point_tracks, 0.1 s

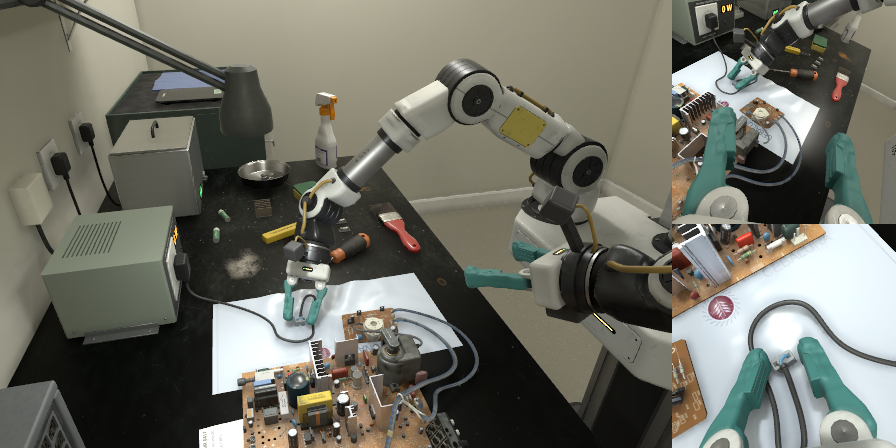R -61 156 782, -18 96 -21, -98 -17 6, 23. L 191 47 528, -54 -6 84, 81 -31 50, 72. Camera 543, -2 -87 -49
0: (312.3, 245.9, 0.806)
1: (311.6, 315.9, 0.781)
2: (287.2, 311.4, 0.783)
10: (605.9, 279.9, 0.427)
11: (522.9, 249.9, 0.551)
12: (472.7, 277.5, 0.505)

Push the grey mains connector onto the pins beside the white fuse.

0: (312.5, 246.5, 0.806)
1: (305.2, 315.3, 0.781)
2: (293.8, 313.2, 0.782)
10: (605.4, 280.1, 0.427)
11: (522.5, 250.0, 0.551)
12: (472.3, 277.6, 0.505)
